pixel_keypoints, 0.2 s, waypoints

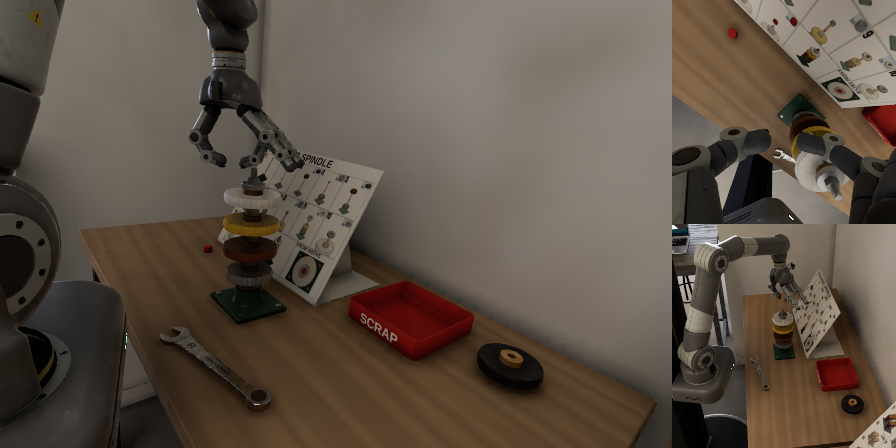R -202 -114 761, -4 96 28, 99 9 -14, 26, tips 0 -26 158, 30 124 157, 0 24 160, -30 124 157. Camera 374, 11 -95 -28

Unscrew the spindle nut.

R402303464393401473414405449t500500500i500500500m500500500r500500500
